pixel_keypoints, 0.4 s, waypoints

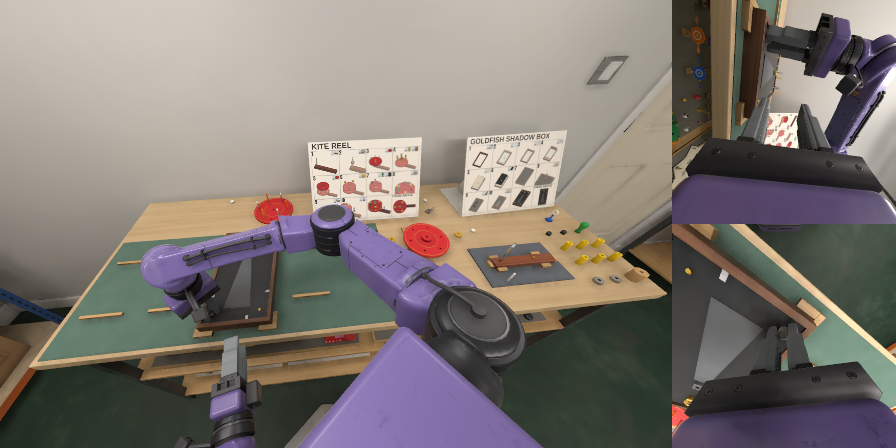R -331 229 587, 0 71 70, -60 56 -57, 15. L -217 269 484, -31 -61 73, -3 -76 -65, 40. Base. Head -43 45. Camera 622, 0 -71 -71

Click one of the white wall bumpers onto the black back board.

R353594500382618507364640493 L398786501 B500500500 E500500
